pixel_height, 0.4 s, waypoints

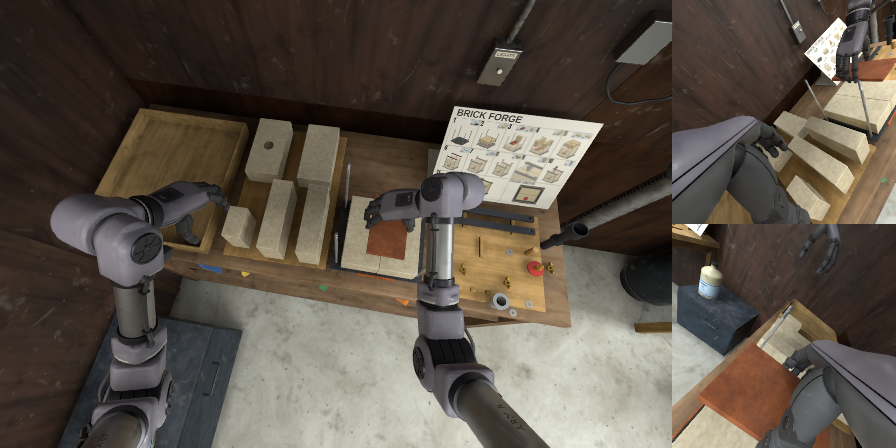R 139 706 274, 0 100 0, -99 0 17, 91, tips 15 -5 125, 25 101 125, 5 101 125, -16 101 122, -38 95 107. L -270 573 233, 0 100 0, -50 0 -87, 76, tips 15 -1 124, 25 -92 126, 5 -92 125, -15 -93 122, -38 -92 108. Base. Head 0 68. Camera 934, 0 93 37, 100 0 0

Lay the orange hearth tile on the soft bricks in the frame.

R383236135501499500485t502530501i499483502m500490500r500494501l500500500 L208220361500500500501t500499500m500500500r500501500l500500500 B500500500
